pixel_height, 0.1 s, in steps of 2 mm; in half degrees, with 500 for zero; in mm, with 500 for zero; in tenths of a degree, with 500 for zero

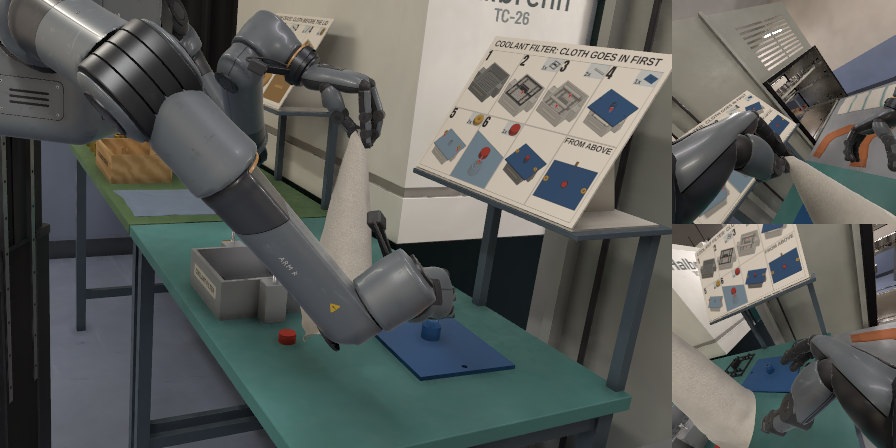R 128 365 949, -33 50 80, 93 0 38, 76, tips 17 0 124, 28 93 125, 6 93 125, -17 93 121. L 60 172 1086, 42 90 -10, -88 43 20, 0, tips 14 -43 123, 24 -50 125, 6 -50 126, -13 -48 121. Base. Camera 1366, 3 28 96, 99 -10 0

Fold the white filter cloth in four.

R398292501500500500501t500500500i500500500m500500500r500500500 L363138597500500500501t509465482i498522489m500513493r500500500 B500500500
